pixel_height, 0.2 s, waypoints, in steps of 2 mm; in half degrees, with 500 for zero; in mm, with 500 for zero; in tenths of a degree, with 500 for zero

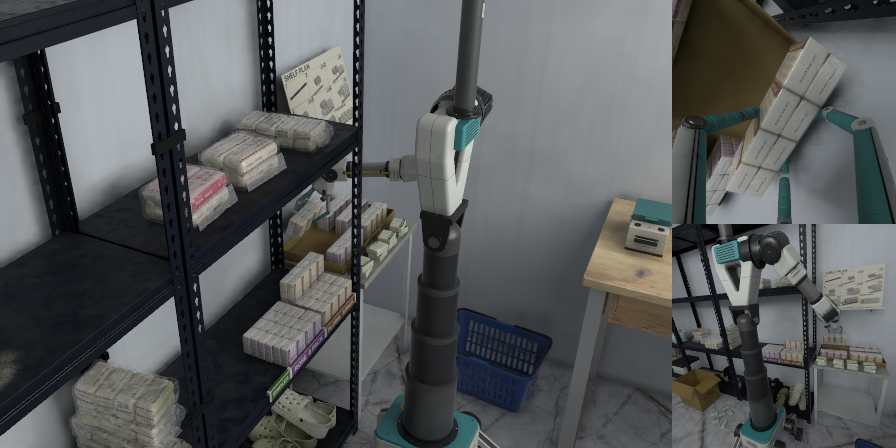R -122 1308 2410, -45 87 22, -78 -50 38, 65, tips 0 -44 200, 32 18 200, -30 19 199. Base. Camera 2117, 0 49 87, 100 0 0

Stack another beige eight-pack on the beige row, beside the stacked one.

R303210411500500500485t500528495i491480496m509480496
